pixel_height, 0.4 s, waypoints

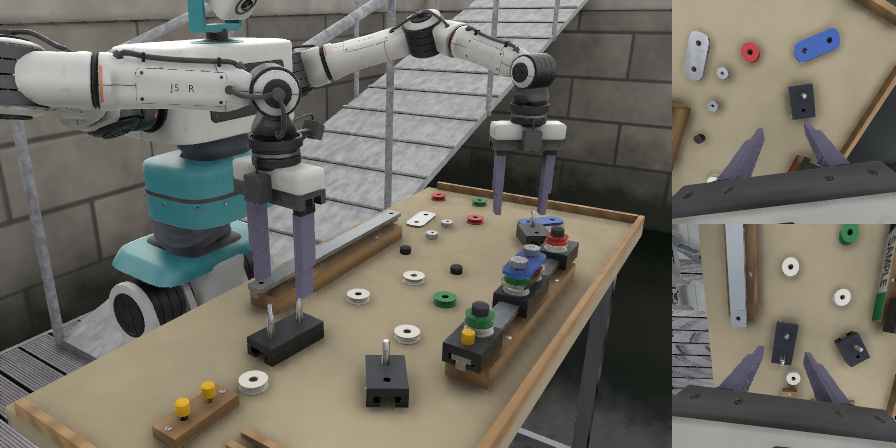R -78 356 751, 0 100 0, 75 0 -67, 74. L 353 374 1099, 0 100 0, 100 0 -3, 74. Base. Camera 463, 0 34 94, 100 1 0

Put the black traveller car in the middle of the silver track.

R282282100 L520206089500500500500 B500500500
